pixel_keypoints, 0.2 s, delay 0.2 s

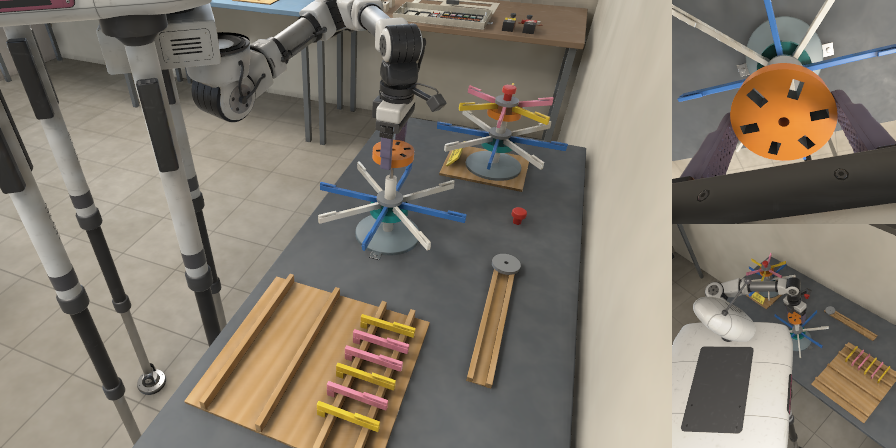R 119 -148 1044, 1 79 61, -39 57 -73, 85. Base. Camera 1538, -1 -79 -61

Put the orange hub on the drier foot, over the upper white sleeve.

R559322510562386505548418513 B500500500
